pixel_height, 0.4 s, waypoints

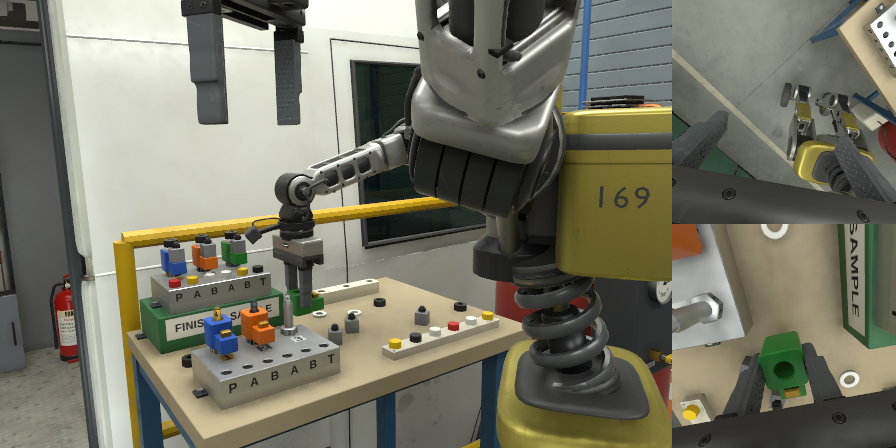R -79 309 971, 0 100 0, -58 0 82, 37. L -66 -21 442, 0 100 0, 37 0 93, 110. Base. Camera 391, 0 17 99, 100 2 0

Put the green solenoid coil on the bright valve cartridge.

R291266154500595500490 L254109412
